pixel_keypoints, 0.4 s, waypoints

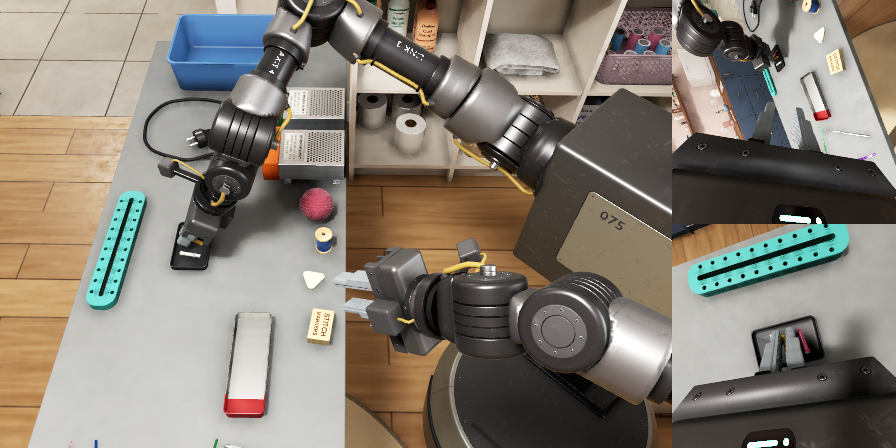R -264 21 1069, -52 50 69, 6 -79 61, 7. L 17 85 748, -64 -1 77, 34 90 29, 26. Camera 1675, 0 -61 -79

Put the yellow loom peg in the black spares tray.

R376464503349524505352511500 L585617500
